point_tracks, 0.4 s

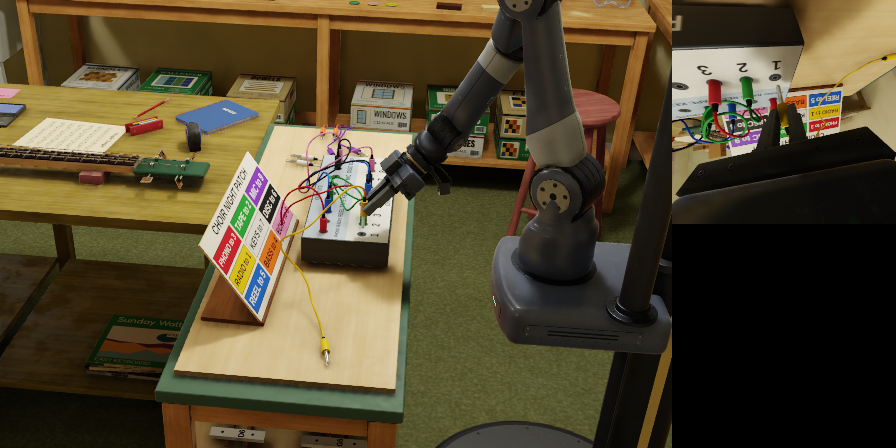R 66 -36 1793, -72 67 19, 24 50 -83, 14. Base. Camera 998, 2 -87 -49
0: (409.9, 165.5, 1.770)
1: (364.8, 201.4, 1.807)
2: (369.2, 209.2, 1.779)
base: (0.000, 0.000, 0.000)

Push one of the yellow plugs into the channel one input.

0: (409.9, 165.4, 1.769)
1: (365.7, 202.8, 1.801)
2: (368.3, 207.6, 1.784)
